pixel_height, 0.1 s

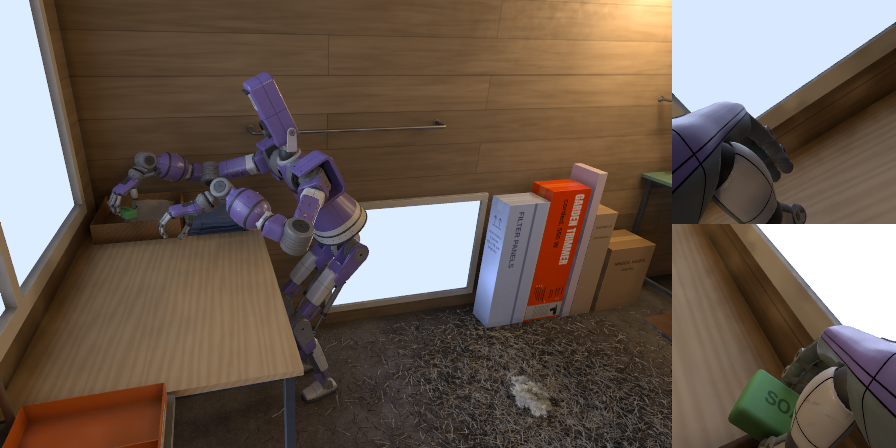R -818 704 1677, -8 99 -11, -55 -13 -82, 45, tips 15 15 124, 21 75 126, 4 75 125, -13 76 122. L -518 645 1351, -35 93 -13, 87 37 32, 31, tips 15 -24 124, 21 -70 125, 4 -70 125, -13 -70 121. Base. Camera 837, 1 40 92, 100 -2 0

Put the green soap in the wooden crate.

R122209133500516501485t500518497i500489498m500495499r500498499 L172233193500500500501t500500500i500500500m500499500 B500500500
